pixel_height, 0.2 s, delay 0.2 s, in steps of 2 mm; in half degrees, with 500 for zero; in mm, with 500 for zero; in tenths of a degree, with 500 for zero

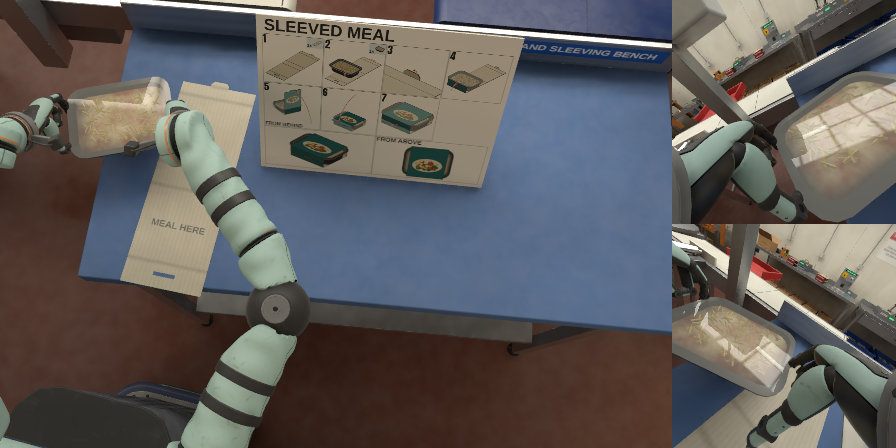R -286 976 462, -30 95 -6, -4 5 100, 62, tips 13 -11 103, 13 91 103, 5 36 63. L -472 984 477, 26 97 5, 19 0 -98, 38, tips 11 -5 97, 11 -75 97, 5 -37 61. Base. Camera 1963, 1 96 29, 100 -1 0

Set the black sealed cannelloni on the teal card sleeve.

R170134494500499500500t500500500i504502499m500500500 L071128490500500500499t502500500i502502500m500500500 B549580476
